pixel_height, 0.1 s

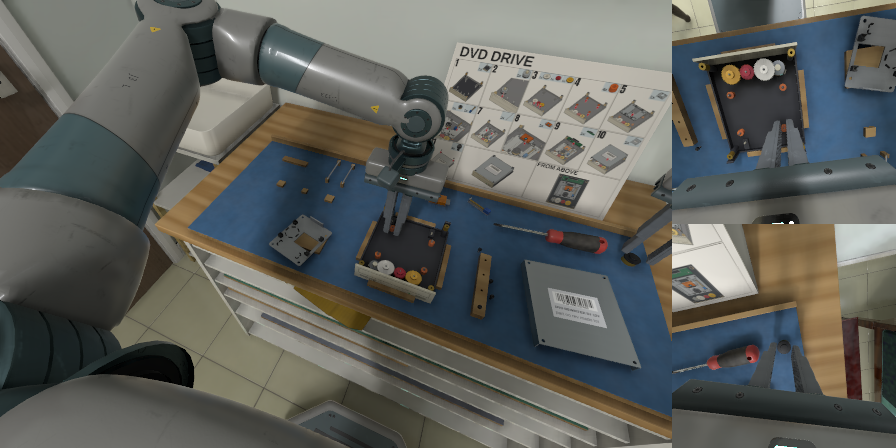R 576 461 317, 0 100 0, 73 0 -69, 28. L 117 473 387, 0 100 0, -92 0 40, 10. Camera 511, 0 77 64, 100 0 0

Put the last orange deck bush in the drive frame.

L392228031500500500490
